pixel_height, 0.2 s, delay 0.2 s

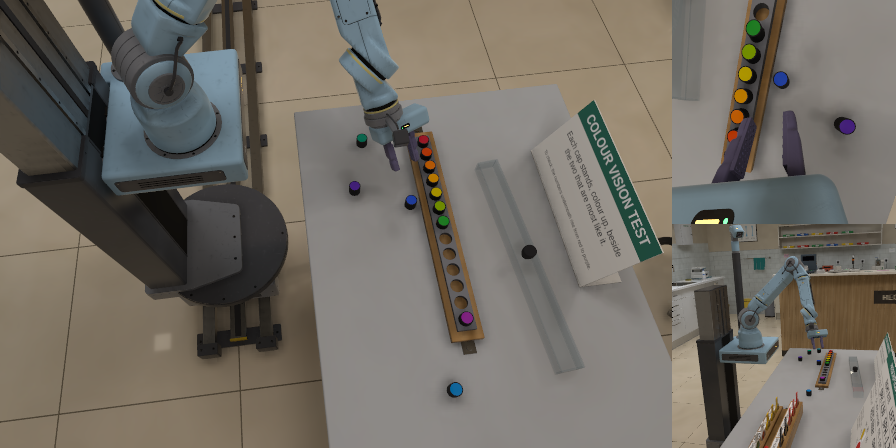R 104 758 480, 30 81 -51, -87 1 -49, 33. Base. Camera 837, -1 91 42, 100 2 0

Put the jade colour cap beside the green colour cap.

R364130070502502502500
